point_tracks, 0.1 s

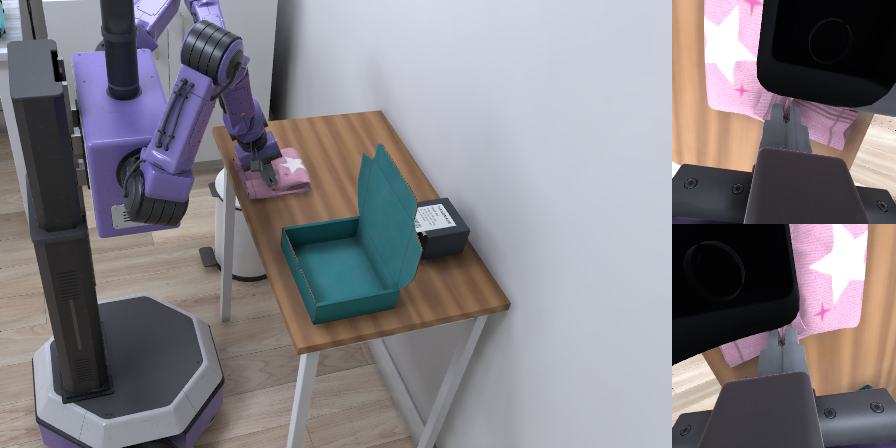R -158 -108 1736, 23 63 74, 92 -39 5, 4. L -194 -181 1810, 27 70 66, -92 40 -5, 4. Base. Camera 1151, 13 -73 -67
0: (253.9, 143.0, 1.647)
1: (264.9, 180.3, 1.736)
2: (274.2, 176.4, 1.737)
10: (240.9, 112.7, 1.731)
11: (253.4, 153.0, 1.809)
12: (262.3, 149.2, 1.810)
base: (0.000, 0.000, 0.000)

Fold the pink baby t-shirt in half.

0: (257.1, 141.2, 1.646)
1: (257.6, 182.2, 1.732)
2: (282.6, 172.8, 1.738)
10: (244.1, 110.7, 1.730)
11: (246.4, 154.7, 1.806)
12: (270.4, 145.7, 1.811)
